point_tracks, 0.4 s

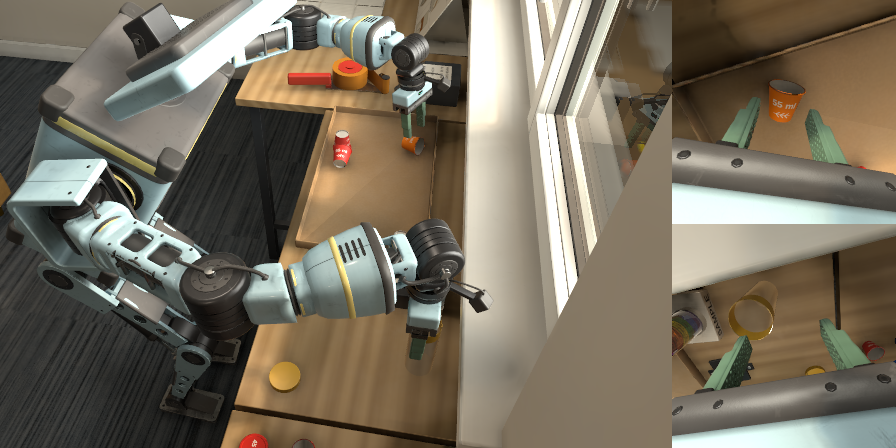R 139 179 966, 0 68 74, -17 73 -67, 78. L 205 -253 1497, 13 75 64, -63 57 -53, 52. Base. Camera 1002, 0 -68 -73
0: (425.6, 287.1, 0.878)
1: (419.2, 305.3, 0.999)
2: (414.8, 354.9, 0.934)
10: (411.0, 84.7, 1.420)
11: (405.4, 133.1, 1.478)
12: (420.8, 119.9, 1.517)
base: (0.000, 0.000, 0.000)

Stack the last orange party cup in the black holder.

0: (425.5, 287.1, 0.878)
1: (419.1, 305.4, 0.999)
2: (414.8, 355.0, 0.934)
10: (409.1, 95.3, 1.441)
11: (403.8, 142.6, 1.500)
12: (418.8, 129.2, 1.538)
